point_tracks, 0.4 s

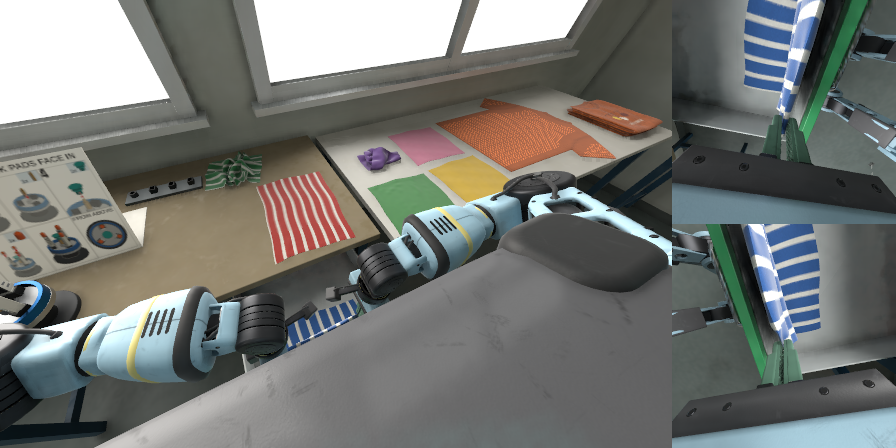R 65 218 558, -8 66 74, -42 -70 58, 3. L -130 290 496, -8 66 74, 41 70 -58, 8. Base. Head -25 50. Camera 1385, 0 -64 -77
0: (370.6, 289.4, 0.468)
1: (363.3, 315.0, 0.551)
2: (358.9, 306.6, 0.564)
10: (268.8, 338.6, 0.407)
11: (278.0, 360.6, 0.488)
12: (274.6, 347.3, 0.504)
base: (0.000, 0.000, 0.000)
head: (-0.435, 0.874)

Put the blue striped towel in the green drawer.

0: (373.3, 299.0, 0.471)
1: (365.3, 322.5, 0.554)
2: (361.4, 315.0, 0.566)
10: (272.9, 349.5, 0.409)
11: (281.3, 369.1, 0.490)
12: (278.1, 356.5, 0.506)
head: (-0.433, 0.875)
